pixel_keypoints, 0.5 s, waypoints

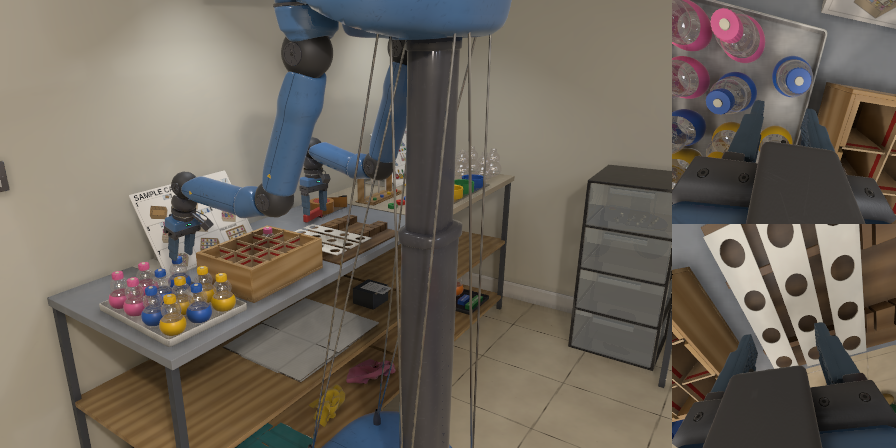R -76 -53 2034, 3 95 32, 74 -23 63, 68. L -461 85 1673, -18 87 46, 61 -27 74, 44. Base. Camera 740, -3 -95 -32

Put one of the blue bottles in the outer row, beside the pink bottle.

R477428500 L342485520349532519331541520 B500500500
